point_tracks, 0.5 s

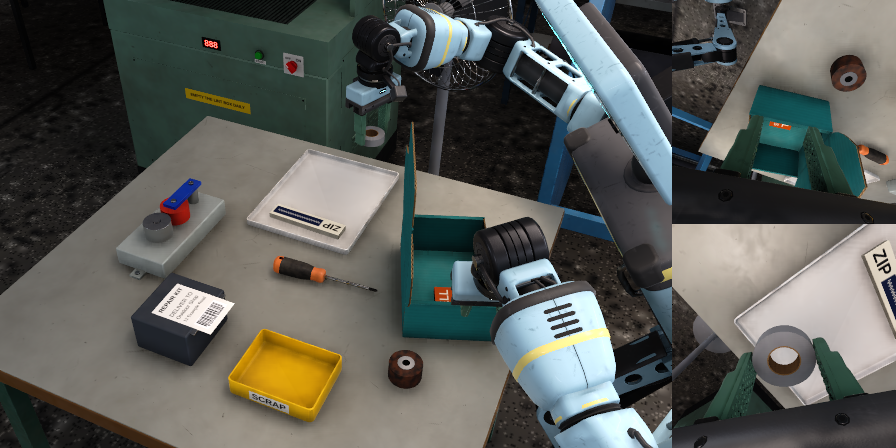R 73 -188 1483, -1 77 64, -72 43 -54, 55. L 214 122 1043, 3 43 90, -100 -3 5, 40. Base. Camera 948, 1 -77 -64
0: (373.2, 79.7, 1.407)
1: (383.0, 125.4, 1.503)
2: (357.8, 138.6, 1.463)
10: (496.6, 277.2, 0.935)
11: (461.3, 306.6, 1.045)
12: (503.2, 308.0, 1.042)
base: (0.000, 0.000, 0.000)

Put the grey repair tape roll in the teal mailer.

0: (420.2, 50.4, 1.310)
1: (426.6, 100.8, 1.407)
2: (403.8, 115.2, 1.365)
10: (496.8, 276.9, 0.935)
11: (461.4, 306.3, 1.045)
12: (503.4, 307.8, 1.042)
